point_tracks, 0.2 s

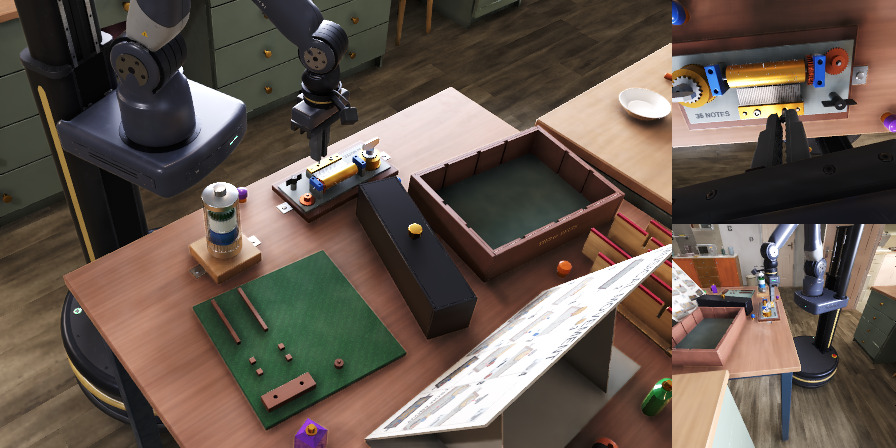R -32 -136 1292, -5 70 71, -62 54 -57, 7. Base. Camera 1745, 5 -70 -72
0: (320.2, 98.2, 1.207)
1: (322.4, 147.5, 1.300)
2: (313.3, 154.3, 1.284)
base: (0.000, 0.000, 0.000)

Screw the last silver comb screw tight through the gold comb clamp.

0: (320.2, 99.0, 1.206)
1: (321.3, 149.1, 1.297)
2: (314.6, 154.2, 1.285)
